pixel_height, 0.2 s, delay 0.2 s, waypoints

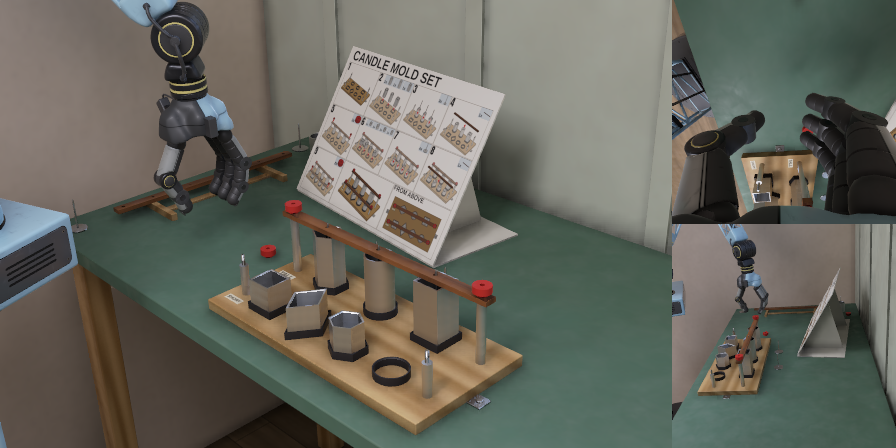R -250 608 1427, 3 100 3, 79 -4 61, 51, tips 0 -39 176, 30 36 178, 0 36 178, -30 36 178. Base. Camera 719, -2 43 90, 100 5 0

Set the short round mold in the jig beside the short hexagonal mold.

R208184121500500500499t500499500i500499500m500500500r500500500 B500500500
